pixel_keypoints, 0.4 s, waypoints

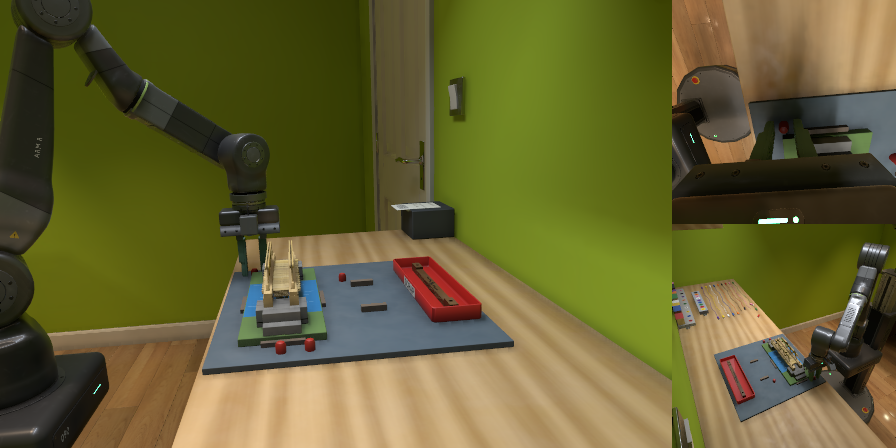R -160 88 949, 5 98 20, 99 -7 9, 25. Base. Camera 1148, -4 -98 -21

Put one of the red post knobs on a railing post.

R413477499413566501424565498 B500500500
